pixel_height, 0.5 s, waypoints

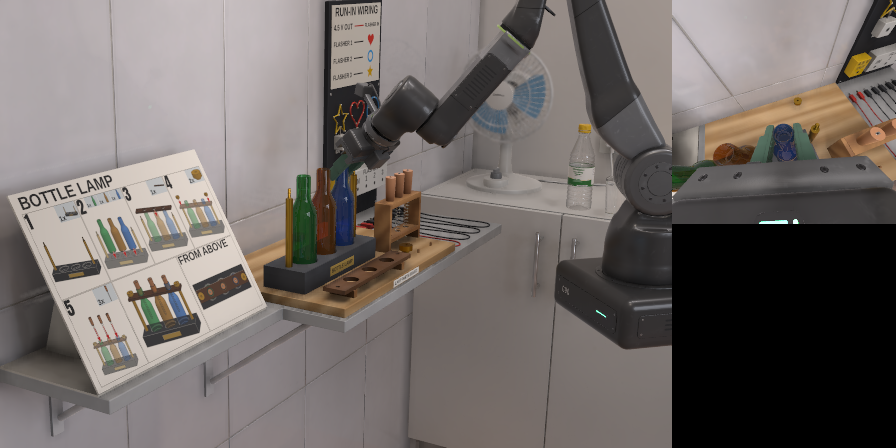R 15 388 1843, -52 67 52, 71 0 71, 26. Camera 586, 0 26 97, 100 -2 0

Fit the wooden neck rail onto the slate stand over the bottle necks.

R341169201500500499510
